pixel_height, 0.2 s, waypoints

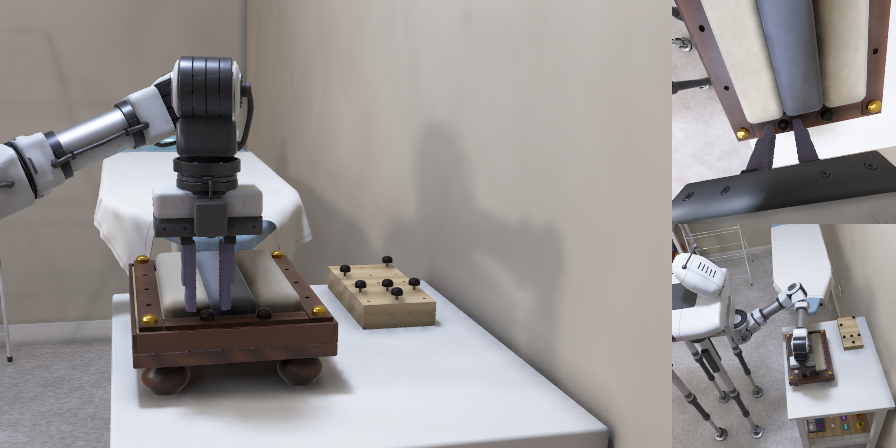R -132 275 913, 0 100 0, 97 0 24, 25. Base. Camera 384, 0 20 98, 100 -2 0

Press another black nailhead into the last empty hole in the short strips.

R207295111500500500481
